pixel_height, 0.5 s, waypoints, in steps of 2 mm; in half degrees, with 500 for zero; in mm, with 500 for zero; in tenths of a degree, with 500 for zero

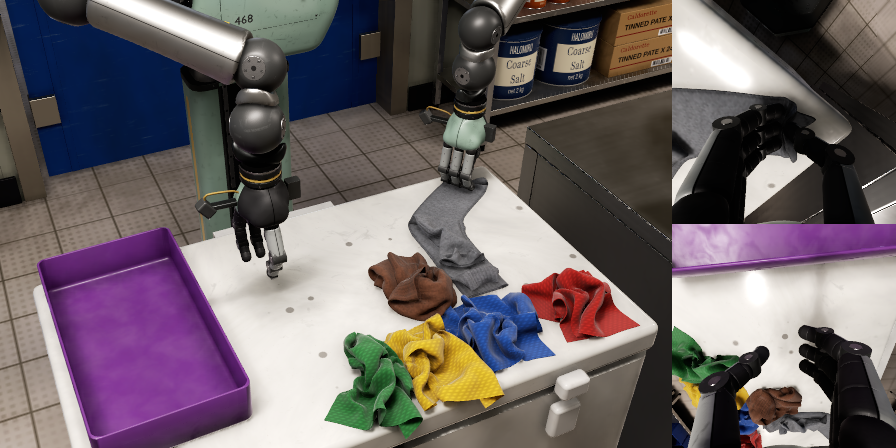R -108 808 986, 0 100 1, -42 -1 91, 34, tips 0 -26 145, 23 25 147, 0 25 147, -23 25 147. L 245 913 1358, 0 100 0, 53 0 85, 1, tips 0 8 142, 23 -9 145, 0 -10 145, -23 -9 144. Base. Camera 1780, 0 60 80, 100 0 0

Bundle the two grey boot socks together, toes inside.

R265257486500500500501t500501500i500500500m500500500r500499500 L462174438500500500499t500495498i500501500m500503500r500501500 B500500500
